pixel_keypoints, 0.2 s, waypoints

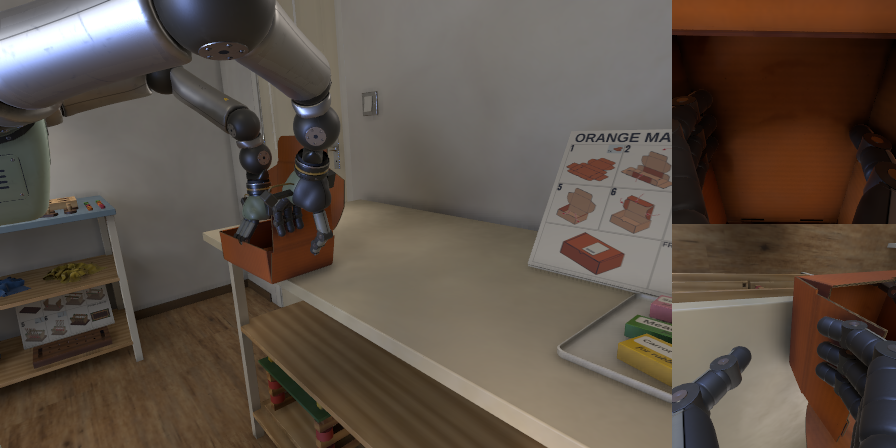R -65 23 816, -15 78 61, -67 -53 52, 58, tips 0 -39 145, 23 37 146, 0 37 146, -23 36 147. L -174 68 1042, 7 97 24, 82 -19 54, 118, tips 0 69 145, 23 -68 147, 0 -67 147, -23 -69 147. Base. Camera 326, -7 -97 -24

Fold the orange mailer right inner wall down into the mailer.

R472428547478523527455491538t500500501i500500500m500500500r500502500 L425474502456533504403554502t500510496i500500499m500500500r500499500 B500500500
